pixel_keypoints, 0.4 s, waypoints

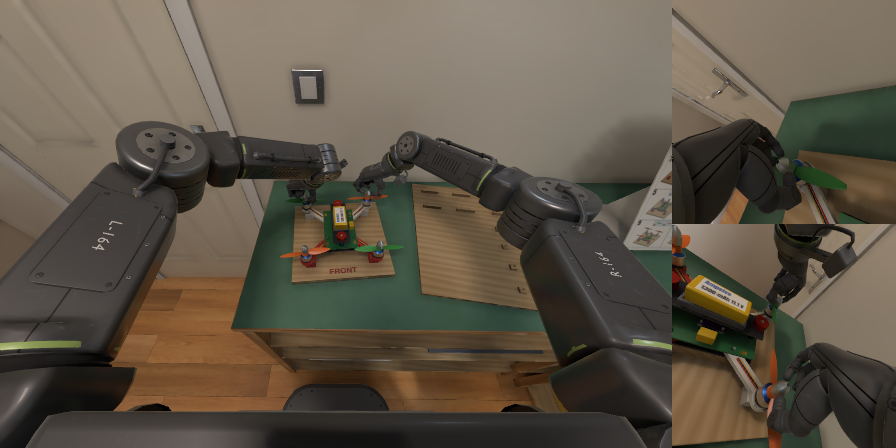R 99 -92 696, 1 65 76, -91 -30 27, 11, tips 14 22 90, 15 56 92, 5 36 61, -8 33 55, -18 32 49. L -94 -78 686, 0 64 77, 77 49 -41, 12, tips 14 -22 91, 14 -57 91, 5 -36 62, -8 -34 56, -18 -33 50. Base. Head 0 50. Camera 567, 0 -64 -77

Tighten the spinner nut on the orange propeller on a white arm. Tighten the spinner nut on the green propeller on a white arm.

R535405497533456501527454496t500500500i499500500m500501501r500501501l500500501 L464412499473465497464456502t500500500i500500500m500500500r500500500l500500500 B500500500
